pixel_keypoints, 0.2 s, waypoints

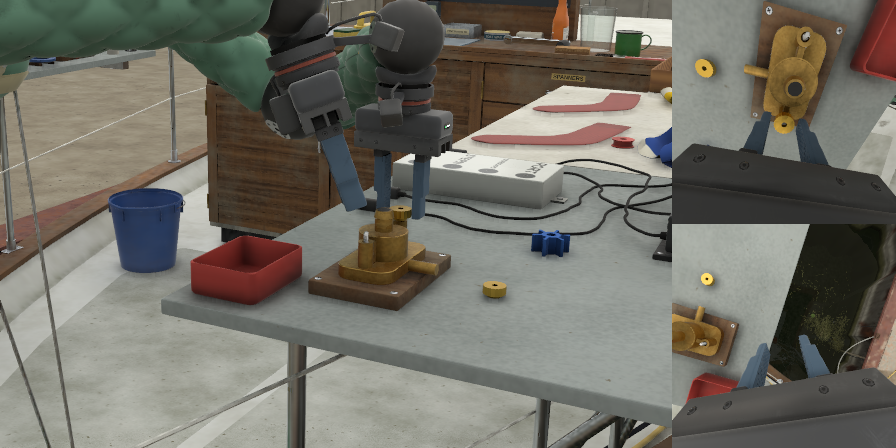R 15 -30 987, 33 93 16, 6 15 -99, 42. L 80 -22 1245, -1 95 30, -89 -15 43, 36. Camera 424, 2 -96 -29

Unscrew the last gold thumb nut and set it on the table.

R473282500 L566331501549466508577481492
